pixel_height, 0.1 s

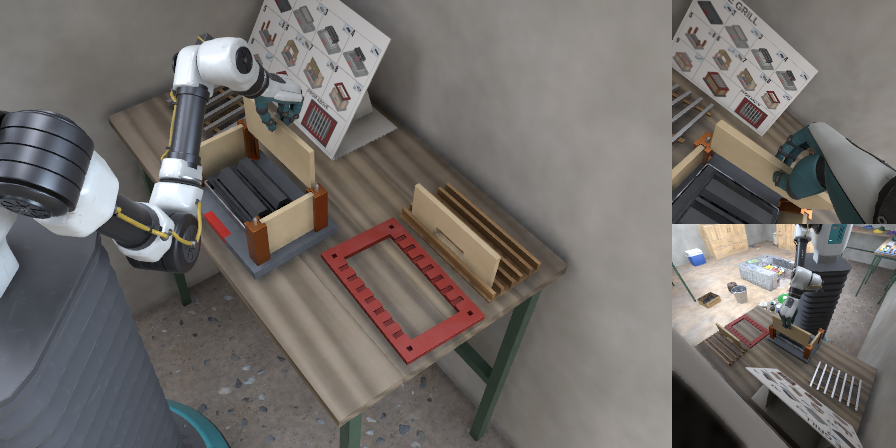R -111 858 1003, -3 100 1, 77 2 64, 8, tips 14 34 124, 24 58 125, 6 56 125, -10 43 56, -22 42 51. Base. Camera 1071, 0 76 65, 100 0 0

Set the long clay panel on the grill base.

R277121212500500500492t500510497i500498499m500493496r500499500l500500500 B500500500
